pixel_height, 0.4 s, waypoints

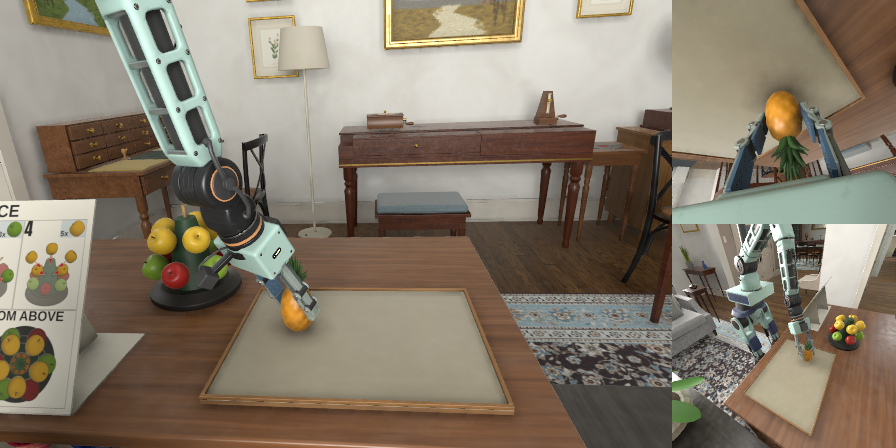R -86 361 634, 30 87 39, -78 -1 62, 55. Base. Camera 417, -2 33 94, 100 5 0

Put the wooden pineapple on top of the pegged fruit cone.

R292289081500500500493
